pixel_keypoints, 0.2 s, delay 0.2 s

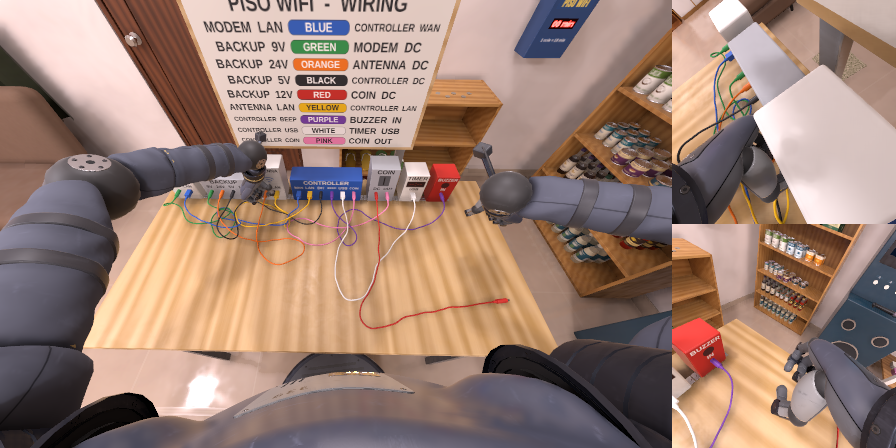R 375 -31 590, -7 28 96, 98 -17 12, 12, tips 17 28 106, 18 66 108, 7 43 74, -10 40 66, -22 39 60. L -239 -93 780, 37 43 82, 93 -13 -35, 5, tips 17 -33 106, 18 -61 108, 6 -45 62, -10 -43 56, -22 -42 51. Base. Head -6 54. Camera 618, 0 -58 -81

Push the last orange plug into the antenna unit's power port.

R679454500633482500647480501t499500500i500501499m500500500r500500500l500500500 L404421435433454445424457448t501505500i499495499m500501509r500501505l500502504 E499500
